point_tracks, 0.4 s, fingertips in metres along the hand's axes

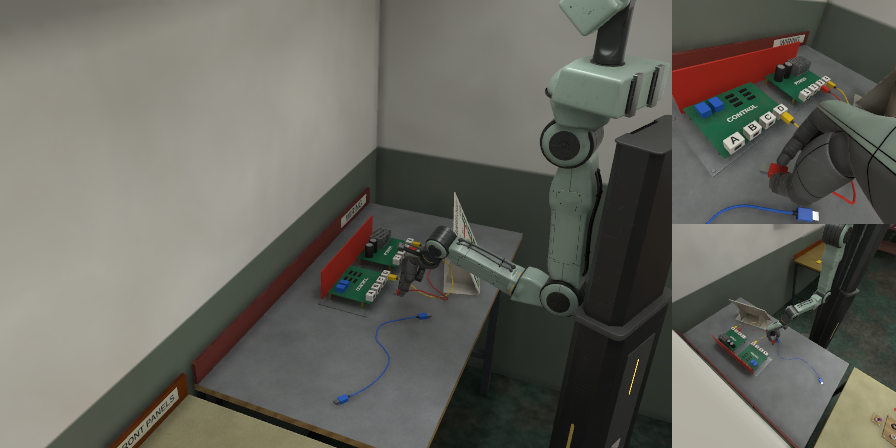R 202 195 1995, -33 87 37, 5 -38 92, 3, tips 19 40 148, 21 72 150, 8 54 76, -13 51 67. Base. Camera 1221, -1 -88 -48
0: (416.2, 253.7, 1.950)
1: (401.6, 289.1, 1.984)
2: (401.3, 285.5, 2.006)
3 thumb: (0.019, 0.040, 0.148)
4 index: (0.021, 0.072, 0.150)
5 middle: (0.008, 0.054, 0.076)
6 ring: (-0.013, 0.051, 0.067)
base: (0.000, 0.000, 0.000)

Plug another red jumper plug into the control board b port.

0: (417.2, 255.2, 1.950)
1: (399.8, 286.1, 2.004)
2: (401.4, 282.8, 2.021)
3 thumb: (0.020, 0.048, 0.146)
4 index: (0.022, 0.063, 0.147)
6 ring: (-0.013, 0.051, 0.068)
base: (0.000, 0.000, 0.001)
